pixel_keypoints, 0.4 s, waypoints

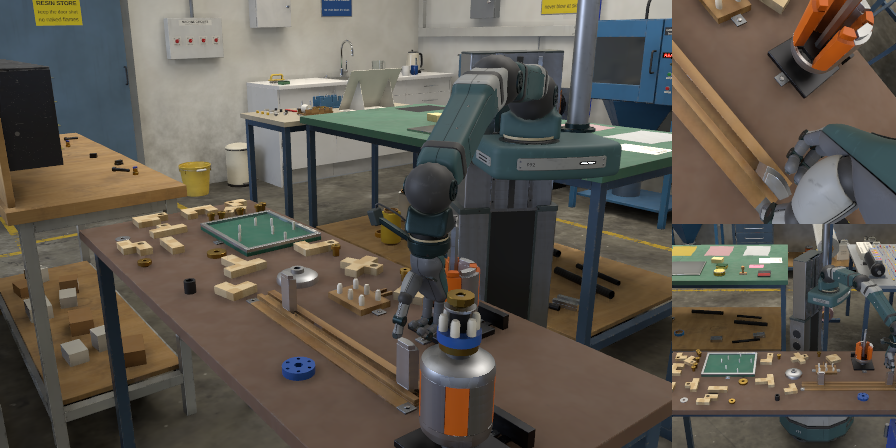R 110 173 1001, -43 89 -15, 61 41 68, 25, tips 15 30 124, 23 68 99, 5 70 104. Base. Camera 569, -2 -96 -29

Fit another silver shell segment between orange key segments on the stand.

R597591508558686506575699510t500500500i500500500m500500500 B500500500
